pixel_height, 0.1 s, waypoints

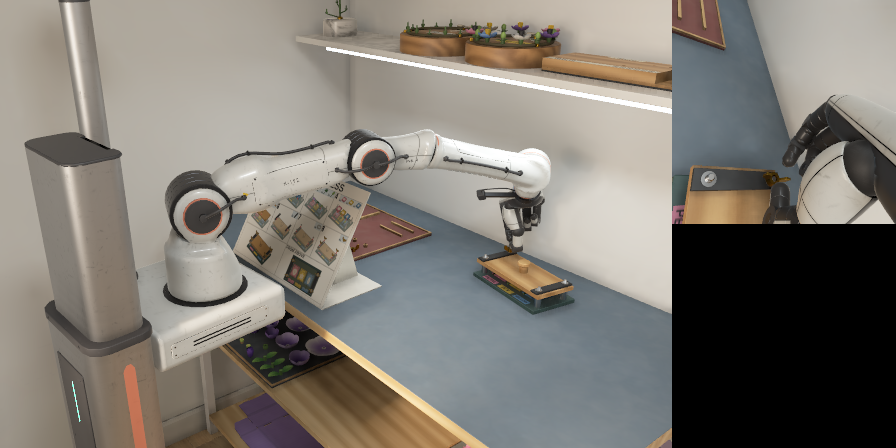R 460 730 1595, 12 99 2, 7 -3 100, 11, tips 24 44 155, 25 90 157, 9 62 105, -14 57 94, -30 56 84. Base. Camera 799, 0 38 92, 100 1 0

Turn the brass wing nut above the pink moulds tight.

R512249058500501500498t500498500i500496500m500500501r500500500l500500500 B500500500
